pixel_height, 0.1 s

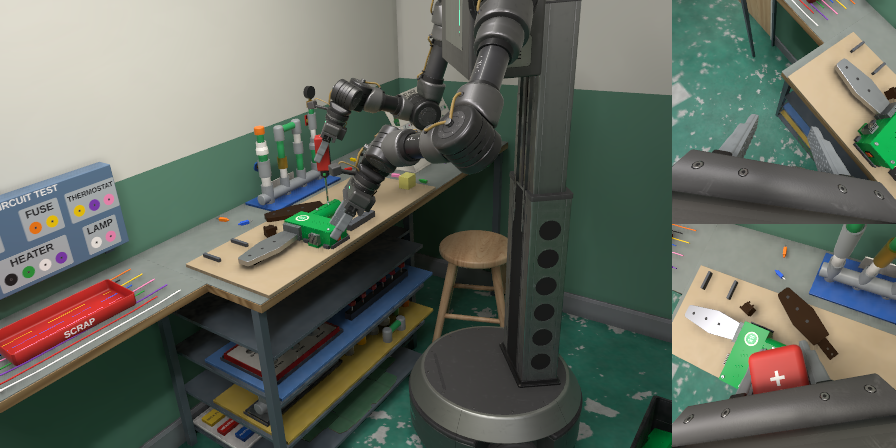R -100 569 1777, -48 88 4, 6 -1 100, 42. L -51 610 1327, -58 81 -2, -2 0 100, 69. Base. Camera 797, -3 41 91, 100 8 0

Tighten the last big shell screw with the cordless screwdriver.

R318157220499501499490 L334226187500500500500 B500500500
